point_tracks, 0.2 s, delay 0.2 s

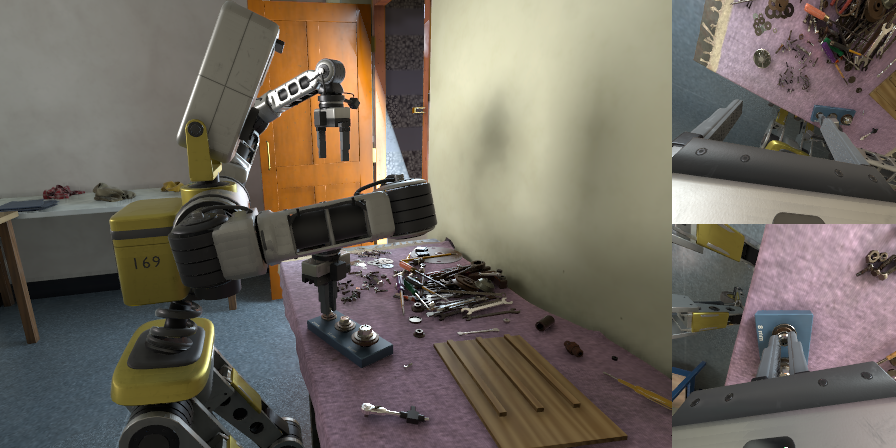R -17 188 939, 4 97 25, 66 -21 72, 12. L -8 -184 1100, 3 97 25, 50 20 -84, 110. Base. Camera 472, -4 -97 -25
0: (325.3, 255.8, 0.909)
1: (322.7, 308.3, 0.928)
2: (332.2, 303.4, 0.951)
10: (330.6, 107.3, 1.070)
11: (344.8, 155.6, 1.046)
12: (320.7, 152.6, 1.155)
base: (0.000, 0.000, 0.000)

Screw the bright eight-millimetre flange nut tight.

0: (325.2, 255.8, 0.909)
1: (320.4, 309.5, 0.922)
2: (334.3, 302.2, 0.956)
